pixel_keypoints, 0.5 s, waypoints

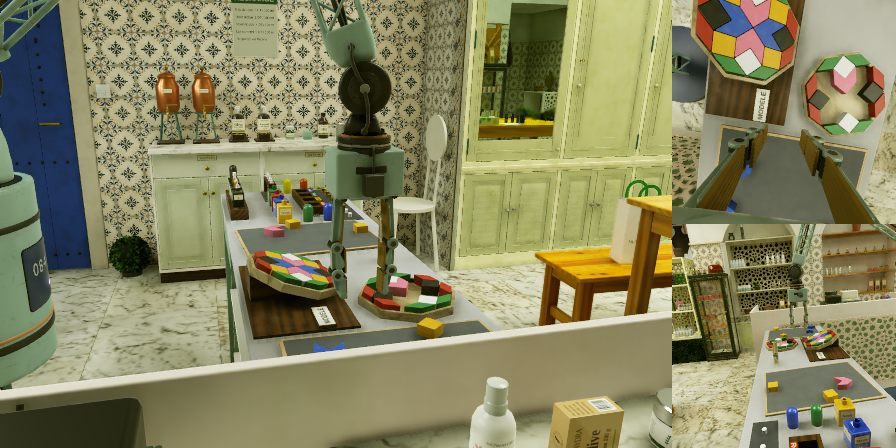R 47 103 965, 0 96 28, 96 -7 25, 64. Camera 1204, 1 -96 -27

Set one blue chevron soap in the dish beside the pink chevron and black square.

R493531372467639384519637368
